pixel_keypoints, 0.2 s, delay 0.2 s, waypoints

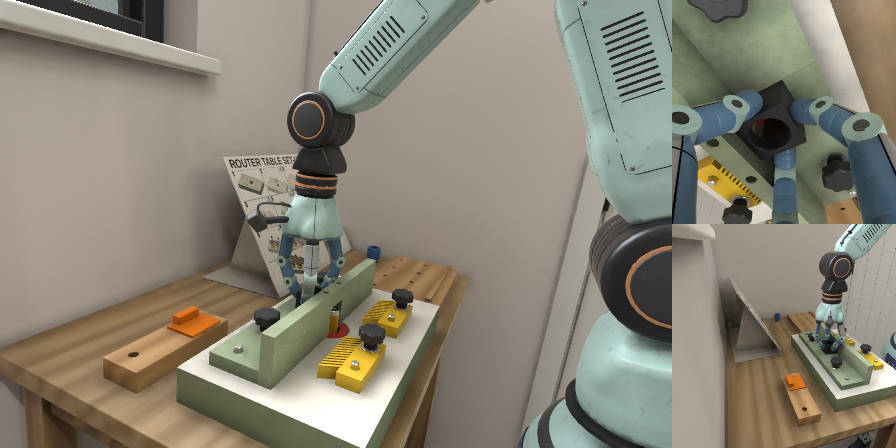R -45 101 610, -10 97 24, -10 -25 96, 30, tips 0 -26 147, 12 8 148, -25 16 148. Base. Camera 312, 10 -97 -23

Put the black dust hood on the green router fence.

R477487503470617476469585524t500484499i520511499m488506498
